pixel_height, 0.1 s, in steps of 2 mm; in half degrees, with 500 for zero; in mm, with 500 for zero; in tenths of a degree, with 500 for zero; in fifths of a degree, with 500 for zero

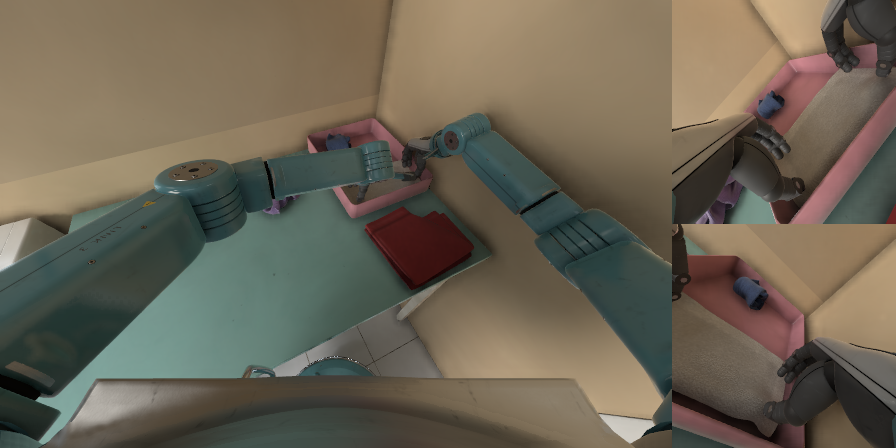R 226 462 526, -1 100 5, -23 -5 97, 40, tips 15 19 124, 21 75 126, 4 74 125. L 58 463 441, -1 100 5, 23 5 -97, 40, tips 15 -19 124, 21 -74 125, 4 -75 125. Base. Head 0 55. Camera 1333, 0 82 57, 100 0 0

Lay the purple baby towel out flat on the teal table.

R412161451500500500499t500500500i500500500m500500500 L357181451500500500501t500500500i500500500m500500500
